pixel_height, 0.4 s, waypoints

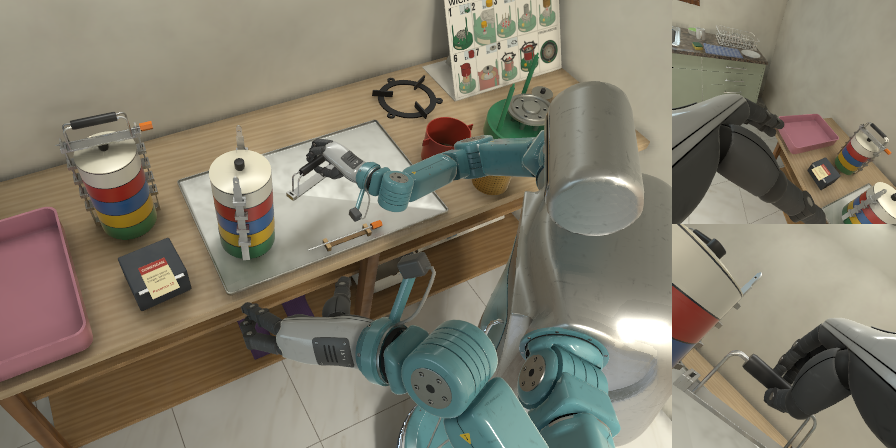R -10 955 966, -56 67 49, -50 -74 45, 14, tips 15 32 124, 20 61 125, 4 62 125. L -22 591 370, -22 54 82, 94 -10 32, 96, tips 15 12 123, 21 -106 124, 4 -106 125. Base. Camera 1137, 3 77 64, 100 -4 0

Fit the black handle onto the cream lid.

R294134312500452501486t502518493i500488496m500494498 L297298546 B500500500
